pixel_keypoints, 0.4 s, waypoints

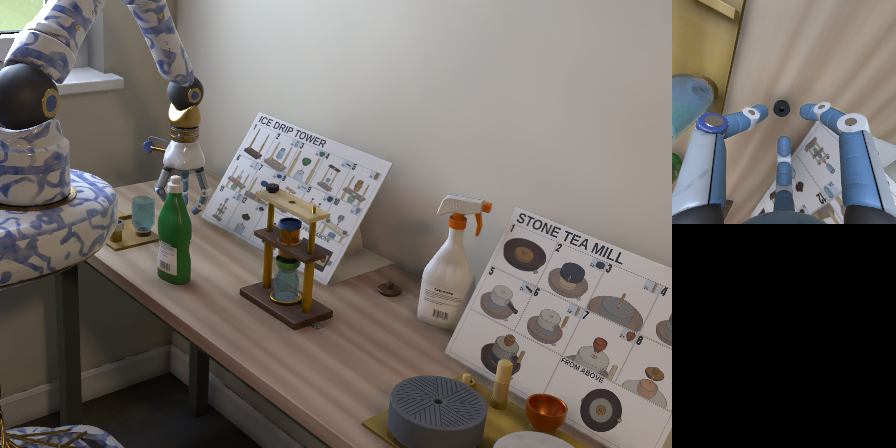R -332 -41 1888, -8 93 36, 80 -16 58, 43, tips 0 -29 146, 26 14 146, -26 15 146. Base. Camera 1441, 8 -92 -37

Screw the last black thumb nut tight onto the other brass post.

R349396501335477502358471500t500500500i500500500m501499500 B500500500
